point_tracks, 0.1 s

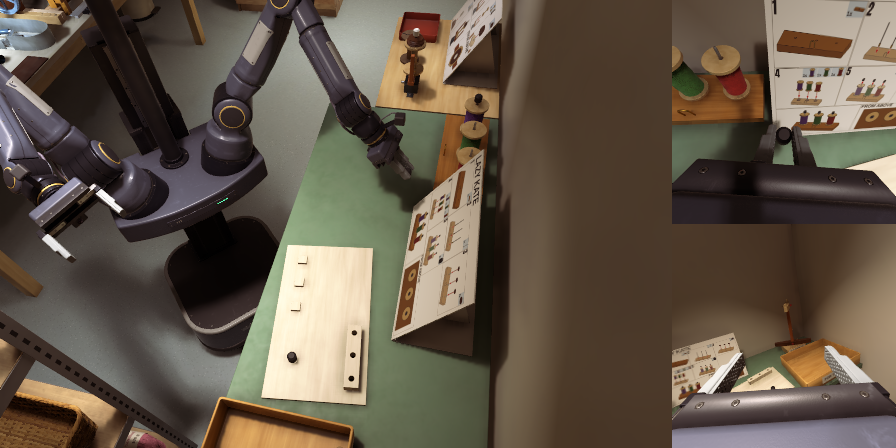R -457 17 877, 78 52 -35, -62 70 -36, 110. L 188 -140 1228, 65 62 43, -37 76 -53, 21. Camera 1089, -6 -59 -81
0: (57.0, 200.1, 0.919)
1: (120.4, 208.2, 0.901)
2: (65.0, 256.7, 0.854)
10: (378.2, 138.2, 1.176)
11: (403.7, 175.4, 1.218)
12: (408.2, 164.6, 1.239)

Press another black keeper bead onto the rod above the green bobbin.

0: (57.0, 200.1, 0.919)
1: (120.4, 208.2, 0.901)
2: (64.9, 256.7, 0.854)
10: (391.7, 125.8, 1.185)
11: (418.4, 158.9, 1.235)
12: (420.0, 153.7, 1.246)
